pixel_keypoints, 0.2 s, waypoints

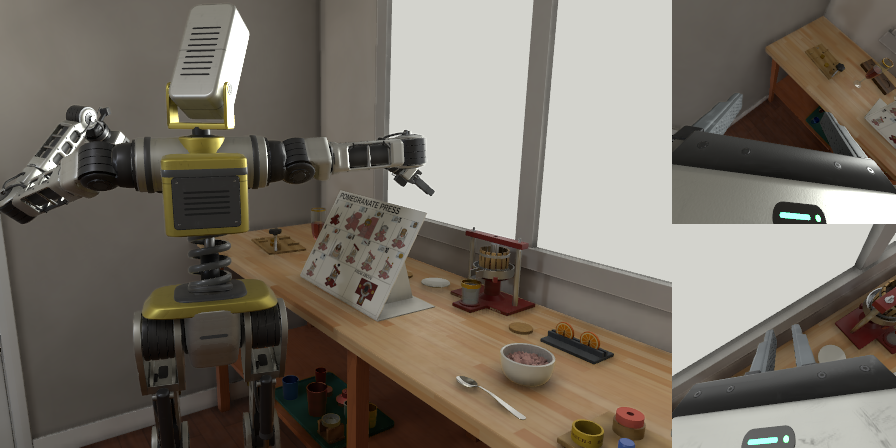R 297 -107 1723, 75 60 27, 18 21 -96, 23. L -643 -194 1641, 25 47 85, 94 8 -33, 110. Base. Camera 551, 0 -98 -22

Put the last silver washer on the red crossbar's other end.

R564414500588448500593451500 L267369500 B500500564
